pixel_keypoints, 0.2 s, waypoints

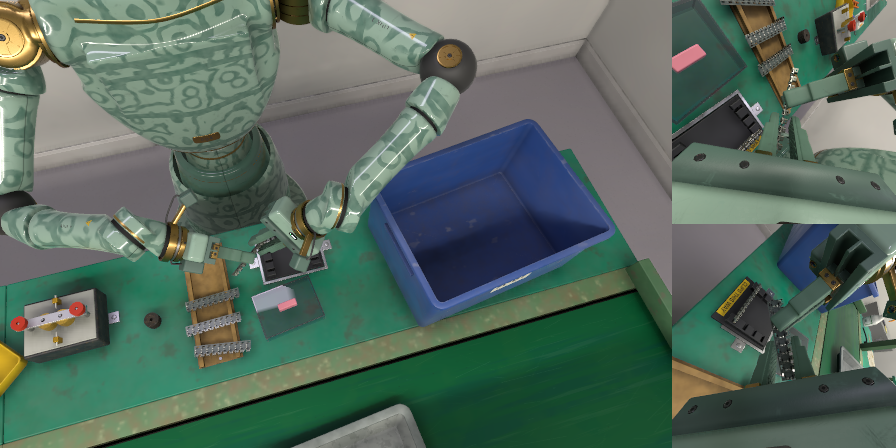R -173 63 881, 82 22 53, 55 1 -84, 21. L -146 39 891, -73 32 60, -62 -67 -40, 15. Base. Camera 930, 2 -43 -90

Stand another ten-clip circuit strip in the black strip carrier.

R346529500406547497412549503 L466499500420524503427534496 B500500500
